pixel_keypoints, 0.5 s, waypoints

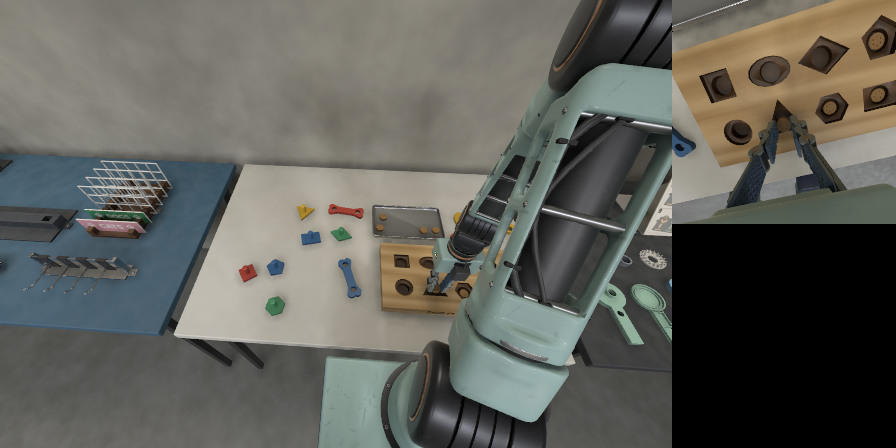R 278 167 740, 0 61 79, 100 5 -4, 23. Base. Camera 750, 0 -61 -79

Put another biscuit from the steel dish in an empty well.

R614559510593590508606591508
